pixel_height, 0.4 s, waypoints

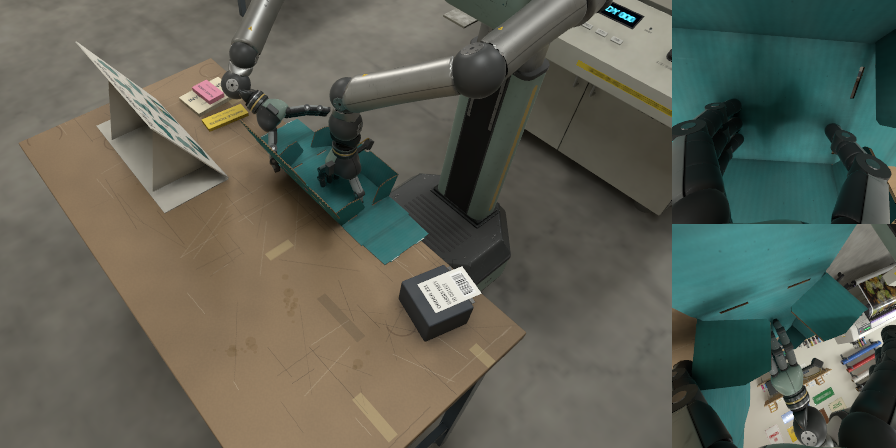R -75 978 1032, 77 49 -41, 61 -37 70, 126, tips 0 -102 125, 23 102 129, 0 102 129, -23 101 129. L 26 1034 909, -1 100 1, 62 1 -78, 97, tips 0 58 145, 23 -56 147, 0 -57 147, -23 -57 146. Base. Camera 1053, 1 79 61, 100 -1 0

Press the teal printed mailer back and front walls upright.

R307141059481489525500t500500501i500501499m500500500r500501499 L343193010499500500497t500497501i500498499m500500501r500501500 B500500500
